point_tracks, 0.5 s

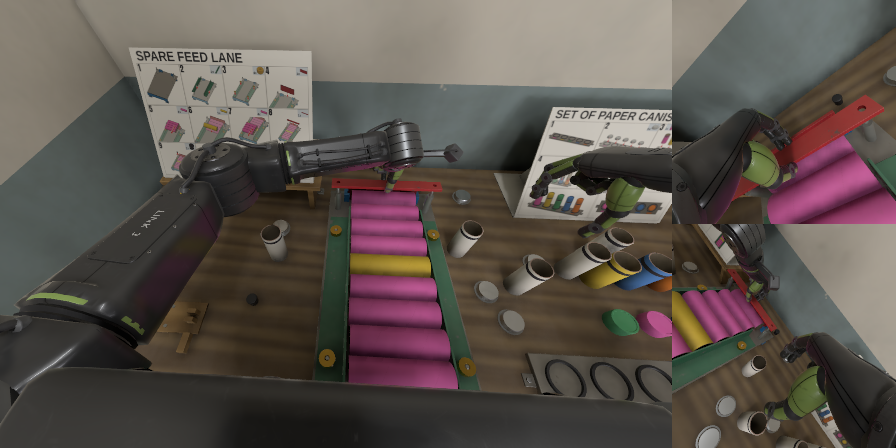R 365 -24 399, 0 57 82, -37 -76 53, 70, tips 15 4 124, 24 89 125, 6 90 125, -10 40 66, -21 39 59. L 133 -108 642, 1 56 83, -5 83 -56, 25, tips 15 -26 124, 23 -66 126, 7 -66 125, -10 -42 56, -22 -41 51. Base. Head 3 55. Camera 606, 0 -57 -82
0: (636.2, 146.4, 0.300)
1: (587.5, 230.0, 0.374)
2: (539.2, 188.8, 0.423)
3: (0.015, 0.004, 0.124)
4: (0.024, 0.089, 0.125)
5: (0.006, 0.090, 0.125)
6: (-0.010, 0.040, 0.066)
7: (-0.021, 0.039, 0.059)
10: (395.5, 142.7, 0.542)
11: (387.0, 187.6, 0.629)
12: (385.9, 174.9, 0.654)
13: (0.015, -0.026, 0.124)
14: (0.023, -0.066, 0.126)
15: (0.007, -0.066, 0.125)
16: (-0.010, -0.042, 0.056)
17: (-0.022, -0.041, 0.051)
base: (0.000, 0.000, 0.000)
head: (0.051, 0.958)

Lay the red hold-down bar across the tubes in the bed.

0: (636.2, 146.4, 0.300)
1: (587.7, 230.0, 0.374)
2: (539.2, 188.8, 0.423)
3: (0.014, 0.004, 0.124)
4: (0.024, 0.090, 0.125)
5: (0.006, 0.089, 0.125)
7: (-0.021, 0.039, 0.060)
10: (394.7, 147.6, 0.552)
11: (386.2, 189.0, 0.643)
12: (385.5, 180.6, 0.660)
13: (0.017, -0.049, 0.117)
14: (0.022, -0.054, 0.122)
15: (0.006, -0.056, 0.121)
17: (-0.021, -0.041, 0.051)
